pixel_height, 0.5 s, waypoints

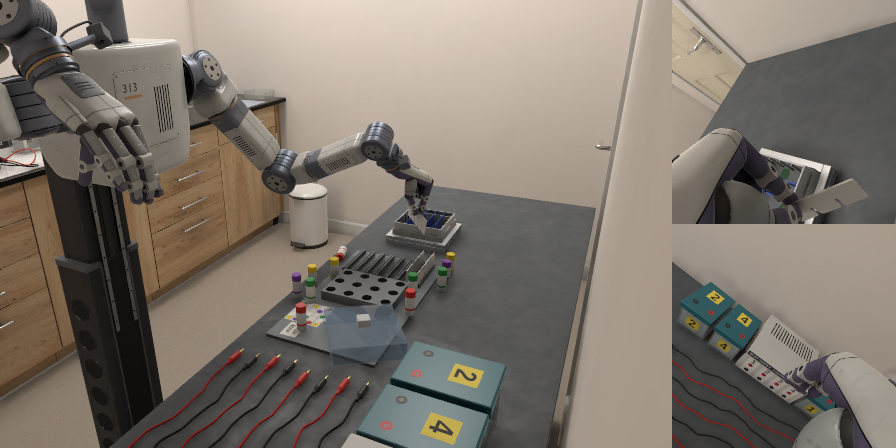R -277 209 652, 0 100 0, 89 0 -45, 96, tips 15 -12 123, 21 106 124, 4 106 125, -13 107 122, -28 104 102. L 203 506 1314, 4 100 5, -93 5 -38, 0, tips 15 -40 124, 17 -52 126, 7 -45 62, -10 -43 56, -22 -42 51. Base. Camera 632, -1 38 92, 100 1 0

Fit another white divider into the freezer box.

L424199125505432498500t502490497i501509497m500501500r500500500l501501501 B500500500
